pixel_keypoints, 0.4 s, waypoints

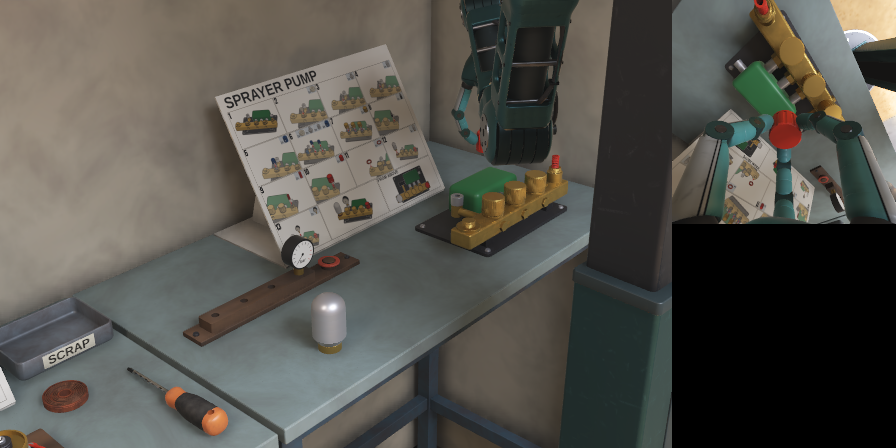R 264 -155 1558, 3 90 43, -37 41 -84, 32, tips 0 -23 152, 22 13 152, -22 13 152. Base. Camera 707, -3 -90 -44

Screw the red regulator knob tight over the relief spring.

R721256527718350522712359531t500512495i483490492m518491492 B500500500
